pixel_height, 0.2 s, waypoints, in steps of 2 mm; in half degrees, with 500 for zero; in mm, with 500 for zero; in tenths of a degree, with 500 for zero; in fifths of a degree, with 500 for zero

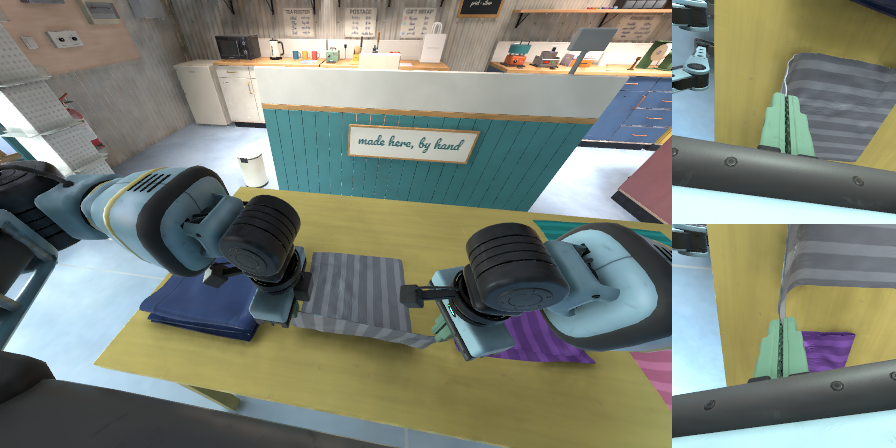R 181 399 155, 0 100 7, -18 -7 98, 2. L -80 392 194, 1 100 7, 15 -7 99, 2. Base. Head 9 43. Camera 1368, 0 68 73, 100 0 0

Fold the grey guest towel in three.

R438351471492498500498 L289326475492500502498 B501500500
